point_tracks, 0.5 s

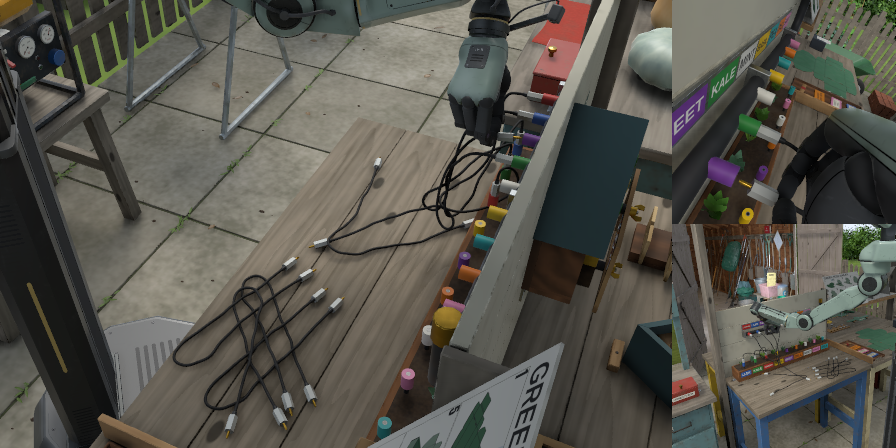R 257 -141 1198, 20 78 59, -51 59 -62, 0, tips 22 45 129, 26 63 132, 8 54 75, -14 52 67. Base. Camera 980, 0 -74 -68
0: (484.0, 72.9, 1.127)
1: (491.8, 135.3, 1.204)
2: (487.3, 141.6, 1.192)
3: (0.022, 0.045, 0.129)
4: (0.026, 0.063, 0.132)
5: (0.008, 0.054, 0.075)
6: (-0.014, 0.052, 0.067)
base: (0.000, 0.000, 0.000)

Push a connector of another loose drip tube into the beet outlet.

0: (485.9, 74.0, 1.125)
1: (493.7, 136.4, 1.202)
2: (489.0, 142.8, 1.189)
3: (0.024, 0.060, 0.121)
4: (0.028, 0.048, 0.121)
6: (-0.014, 0.052, 0.066)
